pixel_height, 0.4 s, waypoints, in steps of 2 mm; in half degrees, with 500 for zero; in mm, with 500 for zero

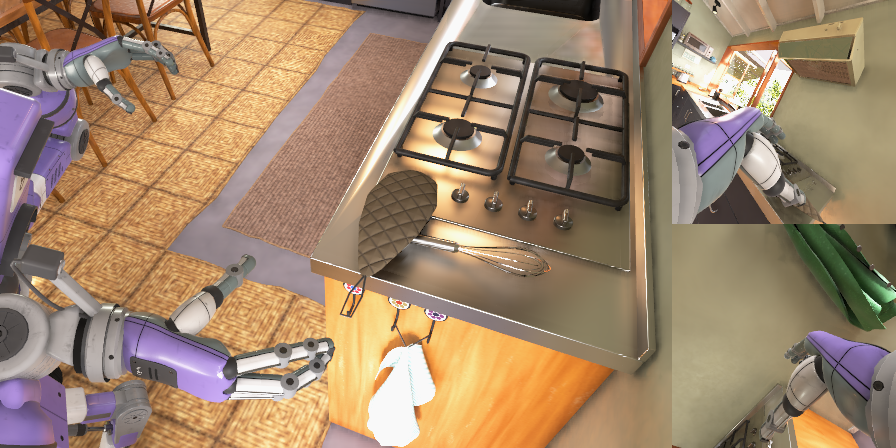R -53 396 259, 73 17 66, 65 11 -75, 96, tips 15 -12 123, 21 106 124, 4 106 125, -13 107 122. L -303 432 704, 81 30 -50, -59 40 -70, 82, tips 15 2 124, 21 -95 126, 4 -96 125, -13 -96 122. Camera 1650, 0 74 68, 100 0 0

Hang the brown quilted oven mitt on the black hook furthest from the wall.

R280306627 L209091600517495505466t500482500i500518500m500519500r500518500
